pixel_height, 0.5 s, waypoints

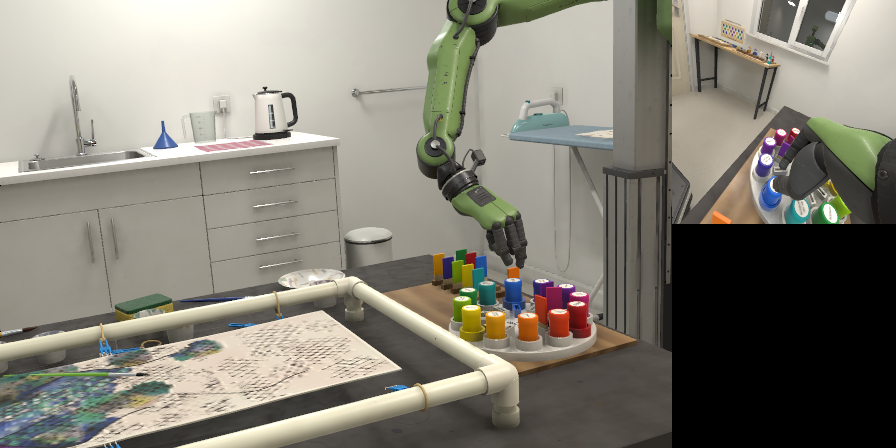R 274 343 1238, 27 96 4, 44 -8 -89, 4, tips 15 33 124, 15 61 126, 6 43 73, -10 40 66. Base. Camera 450, -2 21 98, 100 7 0

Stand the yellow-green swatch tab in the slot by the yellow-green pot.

R461246103503503498499t500501500i500500500m500501501r500500500 B500500500
